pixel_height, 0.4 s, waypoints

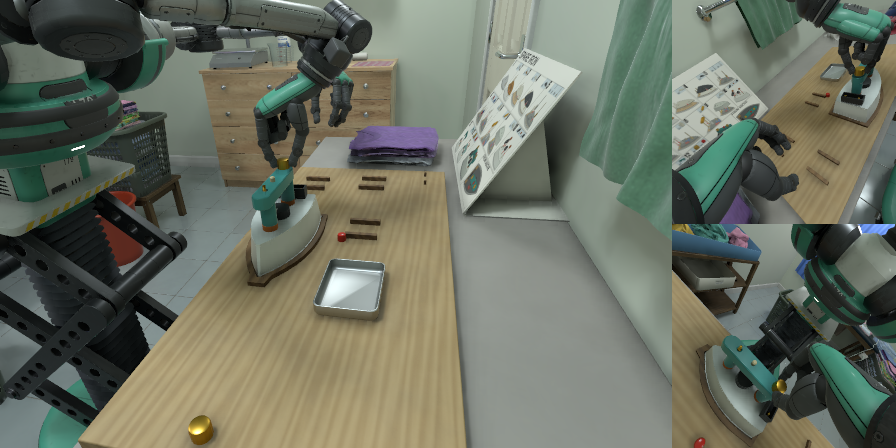R -98 210 614, -4 100 0, -100 -4 -5, 6, tips 16 31 124, 16 60 126, 7 45 63, -10 42 56, -22 42 51. L -32 208 872, -17 96 -20, -75 1 67, 36, tips 15 -21 125, 24 -73 126, 7 -72 126, -10 -40 66, -21 -39 59. Base. Camera 364, -2 48 88, 100 4 0

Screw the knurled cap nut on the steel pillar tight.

R281158155499607499494t503518494i503481493m500500500r499500501l500500500 L325118156500500500501t500500500i500500500m500500500r500500500l500500500
